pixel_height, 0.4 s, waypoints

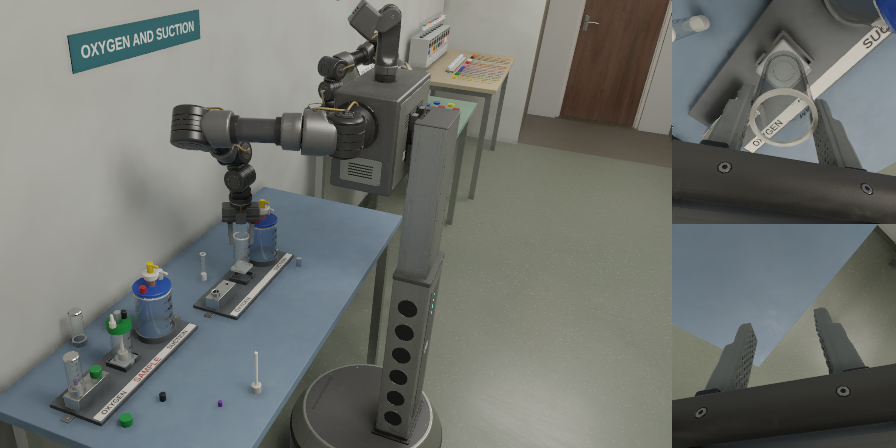R 15 768 2145, 0 100 0, -46 0 89, 52. L -242 900 1608, 0 100 0, 99 0 15, 50. Base. Camera 1052, 3 46 89, 100 -6 0

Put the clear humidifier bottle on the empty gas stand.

R328143284 L242242139497499506496 B500500500
